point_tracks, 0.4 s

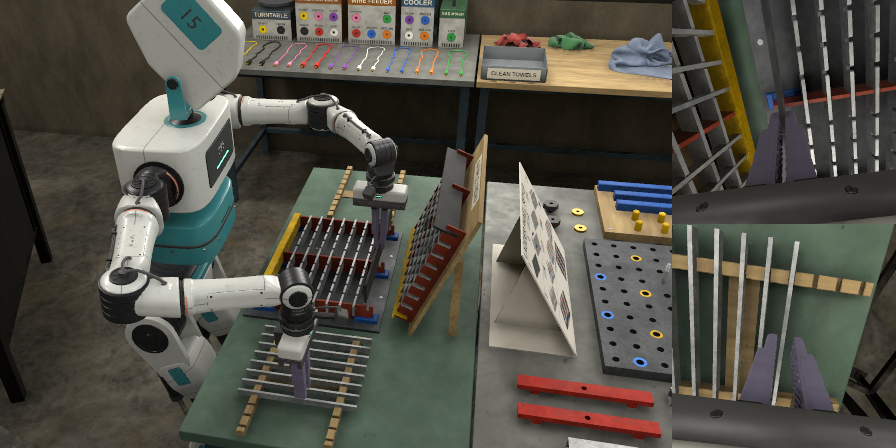R -69 335 1372, 2 84 54, -22 53 -82, 18. L 112 48 1710, 3 83 55, -97 -11 21, 5. Base. Camera 1082, -2 -84 -54
0: (298.2, 342.9, 1.307)
1: (303.6, 379.6, 1.387)
2: (298.9, 393.0, 1.357)
10: (379.2, 201.6, 1.644)
11: (373.9, 241.1, 1.712)
12: (383.5, 242.1, 1.707)
base: (0.000, 0.000, 0.000)

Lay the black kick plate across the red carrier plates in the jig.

0: (298.1, 342.6, 1.307)
1: (303.6, 379.3, 1.387)
2: (298.8, 392.7, 1.357)
10: (379.1, 203.1, 1.642)
11: (374.8, 243.0, 1.709)
12: (382.6, 243.7, 1.705)
